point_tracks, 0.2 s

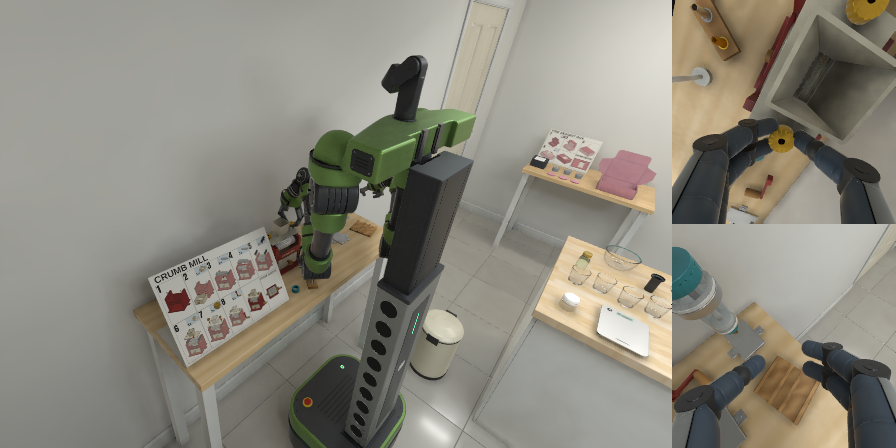R 169 -150 1739, -20 29 93, 98 0 21, 36, tips 0 -27 145, 12 26 146, -12 26 146. L -192 -5 1472, -8 84 54, -96 -21 19, 14, tips 0 16 145, 12 -14 146, -12 -16 146. Base. Camera 981, 11 -84 -53
0: (376.2, 183.6, 1.627)
1: (363.4, 193.1, 1.733)
2: (374.0, 193.3, 1.745)
3: (0.000, -0.027, 0.145)
4: (0.012, 0.026, 0.146)
5: (-0.012, 0.026, 0.146)
10: (290.2, 197.0, 1.407)
11: (286.1, 220.9, 1.476)
12: (293.7, 222.6, 1.469)
13: (0.000, 0.016, 0.145)
14: (0.012, -0.014, 0.146)
15: (-0.012, -0.016, 0.146)
base: (0.000, 0.000, 0.000)

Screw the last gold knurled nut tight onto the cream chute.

0: (376.1, 183.7, 1.627)
1: (363.4, 193.1, 1.734)
2: (374.0, 193.3, 1.745)
4: (0.012, 0.025, 0.146)
10: (290.1, 197.7, 1.410)
11: (287.8, 221.8, 1.477)
12: (291.9, 223.1, 1.471)
13: (0.000, 0.007, 0.142)
14: (0.012, -0.008, 0.143)
15: (-0.012, -0.007, 0.143)
